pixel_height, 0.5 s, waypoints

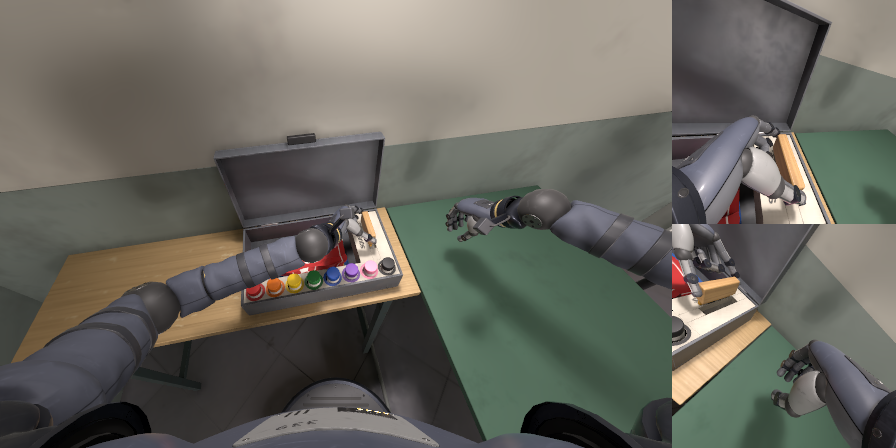R 318 529 386, 0 100 0, -36 0 93, 20, tips 15 29 124, 21 65 125, 4 64 125, -13 65 121, -28 66 109. L 86 552 427, 78 60 16, 20 0 -98, 60, tips 15 4 125, 15 -97 126, 6 -45 64, -10 -42 56, -22 -42 51. Base. Head 0 52. Camera 676, 0 79 62, 100 0 0

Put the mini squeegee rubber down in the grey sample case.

R456231148500500500501t500500500i500500500m500501500r500500500l500500500 L367225119500500499485t502478502i501521503m500499499r500500500l500500500 B500500500 E499500
